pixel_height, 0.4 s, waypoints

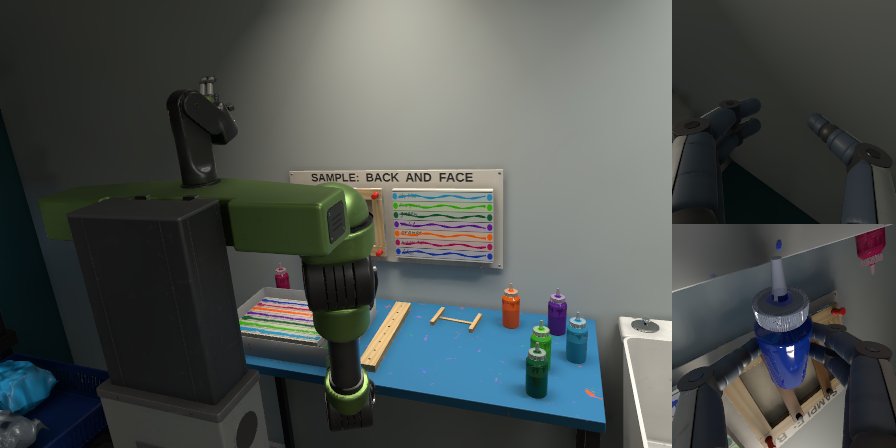R -31 664 1509, -13 9 99, -96 -26 -10, 39, tips 0 -28 144, 12 28 146, -12 29 146. L -405 55 1725, 4 -53 85, 2 85 53, 46, tips 0 32 145, 12 -31 146, -12 -31 147. Base. Camera 805, -3 30 95, 100 10 0

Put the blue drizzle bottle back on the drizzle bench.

R348277141500500500485t500525491i500480495m500478493 L212088750500500500501t500500501i500500500m500500500 B500500500
